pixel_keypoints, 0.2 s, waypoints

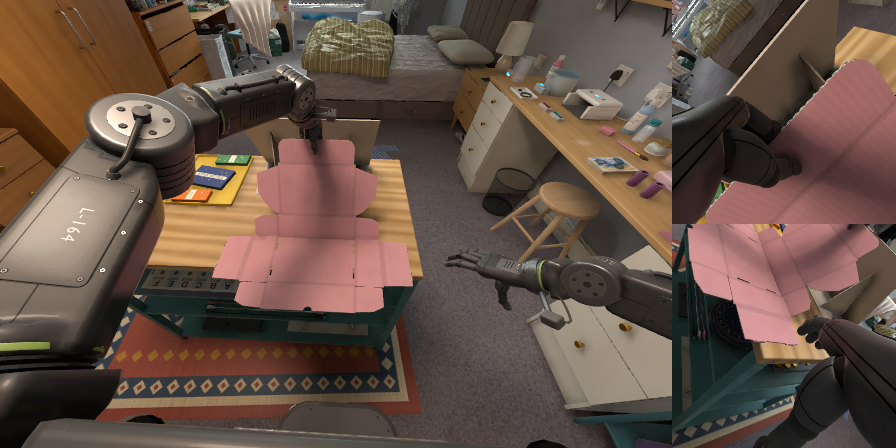R 310 139 548, -8 59 80, -70 -60 38, 81, tips 13 -31 89, 18 110 90, 3 111 90, -10 111 88, -26 105 69. L -57 -205 670, -1 71 71, -18 69 -70, 0, tips 14 -34 105, 21 -45 106, 4 -44 105, -10 -43 102, -23 -47 91. Base. Camera 1400, 0 -65 -76

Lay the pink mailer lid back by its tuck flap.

R670553499t501499500i500500500m500499500r500500500l500500500 L477319501478390501480385501t496477489i495517492m500503499r501505498l500500500 B500501500
